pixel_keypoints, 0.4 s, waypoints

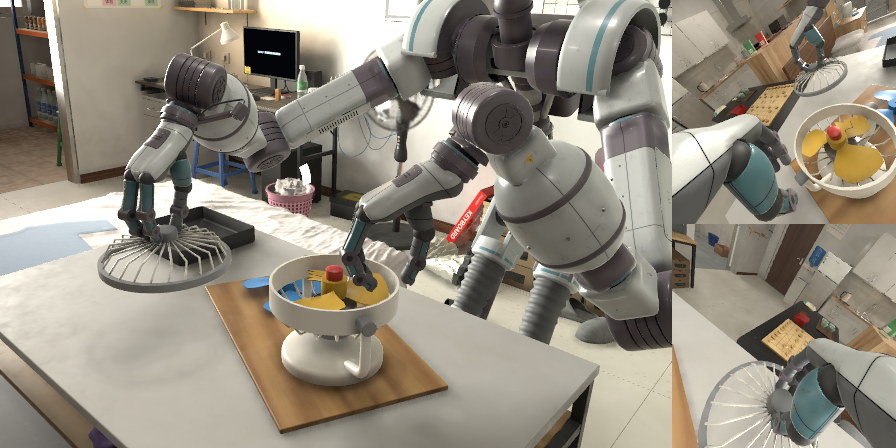R -287 4 1018, -2 94 35, -55 28 -78, 32, tips 21 31 153, 34 83 154, 8 82 154. L 73 69 856, -3 93 36, 98 -4 17, 37, tips 22 -30 153, 33 -87 154, 9 -87 153. Camera 586, 3 -93 -36

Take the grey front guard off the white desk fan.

R298469541314563532295573546t504537487i497481494m499480492 L525431563543547554500545566t499504501i501497500m500496501
